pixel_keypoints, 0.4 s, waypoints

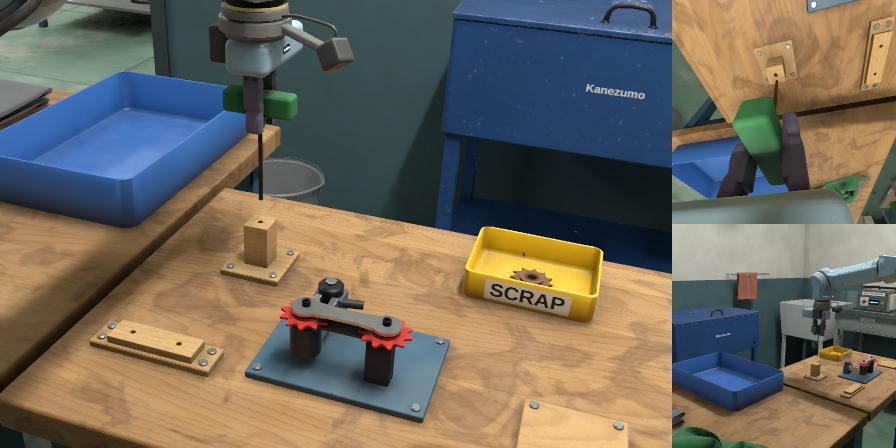R -81 -107 781, -4 88 48, -32 45 -84, 21. Camera 1272, 4 -88 -48

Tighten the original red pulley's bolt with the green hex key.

R422155487427331477419340499
